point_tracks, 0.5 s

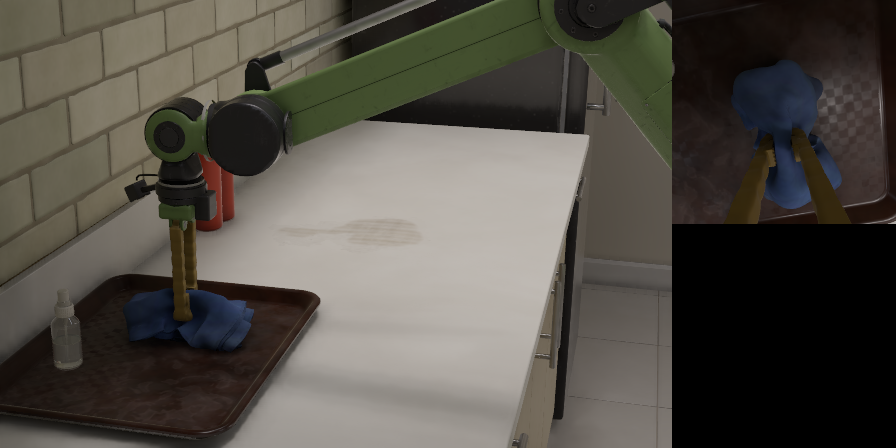R -211 116 1579, 0 95 32, 23 -31 92, 13. Camera 655, 0 -95 -32
0: (181.9, 224.4, 1.541)
1: (181.0, 309.5, 1.564)
2: (189.5, 300.6, 1.595)

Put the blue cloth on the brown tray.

0: (181.2, 224.7, 1.541)
1: (177.1, 313.2, 1.553)
2: (191.9, 297.5, 1.607)
